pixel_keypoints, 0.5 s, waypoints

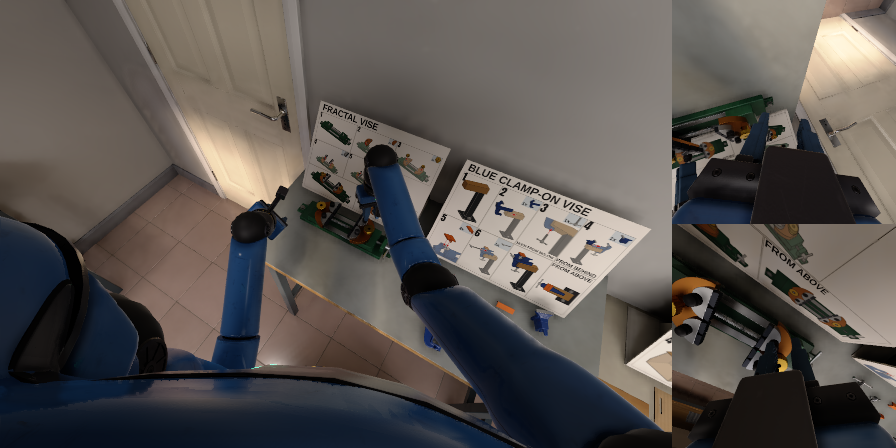R 106 -29 872, 0 54 84, 97 -20 14, 22. L -173 -26 832, 4 -16 99, -70 -71 -9, 42. Base. Camera 1716, 0 -54 -84

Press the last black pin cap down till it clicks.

R538448504527487503540483503 L428494500 B500500500
